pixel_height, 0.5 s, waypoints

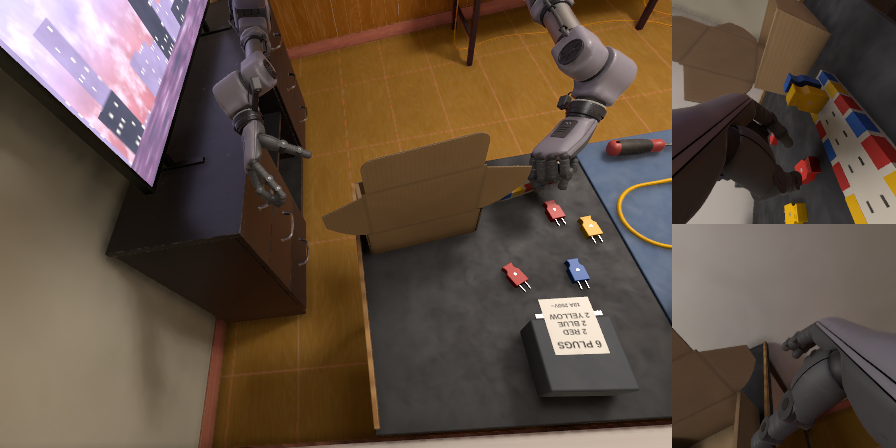R -197 516 454, 77 53 -37, -41 -3 -91, 96, tips 15 -12 123, 26 105 124, 5 106 125, -16 106 122, -40 102 103. L 322 647 439, 9 82 -57, 93 13 34, 17, tips 15 -24 124, 22 -69 126, 5 -43 74, -11 -40 66, -27 -38 59. Base. Camera 700, -17 83 53, 98 20 0

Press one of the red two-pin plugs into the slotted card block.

R292174185t500500500i500500500r500500500 L552189048500500500499t500500500i500500500m500500500r500500500l500500499 B500500500
